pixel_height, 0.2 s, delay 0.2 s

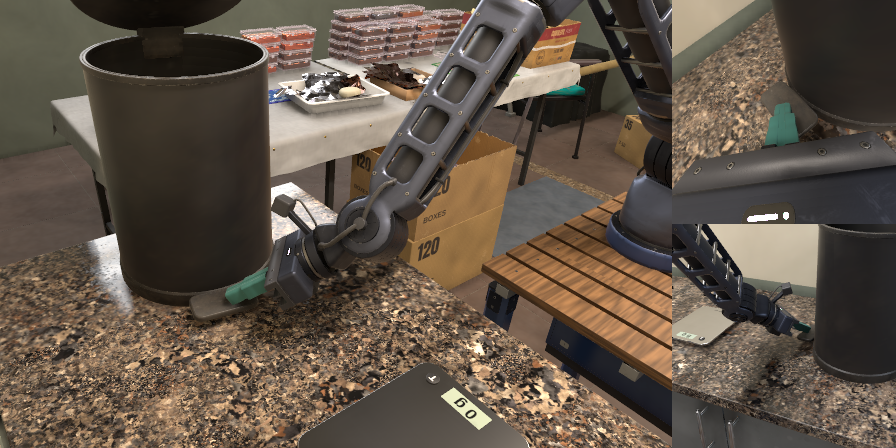R -123 496 612, -84 54 3, 4 0 100, 0. Camera 537, 2 52 85, 100 -4 0

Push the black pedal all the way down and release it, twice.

R236301025500500498500
